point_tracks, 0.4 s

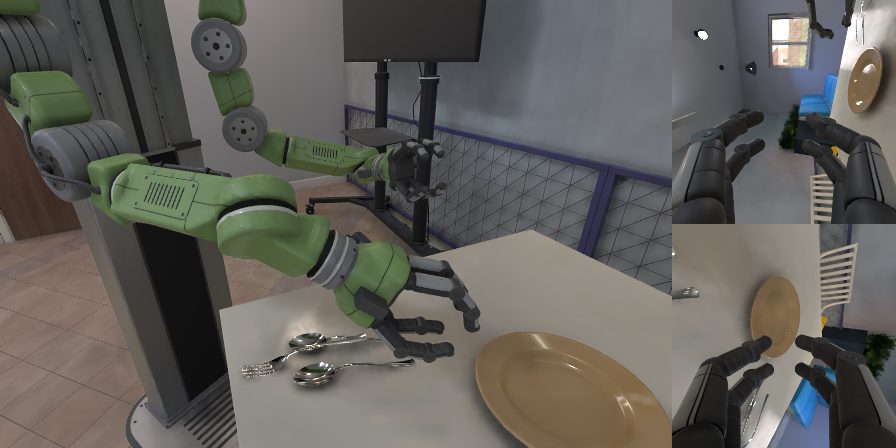R 134 117 414, 84 49 24, 54 -76 -35, 25, tips 18 -21 146, 18 21 147, -18 21 147, -18 -21 147. L 181 -99 671, 40 19 -89, 12 96 25, 46, tips 18 31 146, 18 -30 147, -18 -30 147, -18 30 147. Camera 428, -4 -90 -43
0: (365.1, 277.3, 0.385)
1: (436.7, 335.9, 0.422)
2: (462.1, 310.1, 0.406)
3: (0.018, -0.021, 0.146)
4: (0.018, 0.021, 0.147)
5: (-0.018, 0.021, 0.147)
6: (-0.018, -0.021, 0.147)
10: (395.1, 167.6, 0.778)
11: (431.1, 187.8, 0.679)
12: (429.5, 153.2, 0.662)
13: (0.018, 0.031, 0.146)
14: (0.018, -0.030, 0.147)
15: (-0.018, -0.030, 0.147)
16: (-0.018, 0.030, 0.147)

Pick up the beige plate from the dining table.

0: (364.7, 303.9, 0.401)
1: (433.7, 358.2, 0.438)
2: (458.1, 334.2, 0.422)
3: (0.018, -0.021, 0.147)
4: (0.018, 0.021, 0.146)
5: (-0.018, 0.021, 0.146)
6: (-0.018, -0.021, 0.146)
10: (394.6, 183.5, 0.794)
11: (429.7, 205.5, 0.695)
12: (428.1, 172.0, 0.678)
13: (0.018, 0.032, 0.146)
14: (0.018, -0.031, 0.147)
15: (-0.018, -0.031, 0.147)
16: (-0.018, 0.031, 0.147)
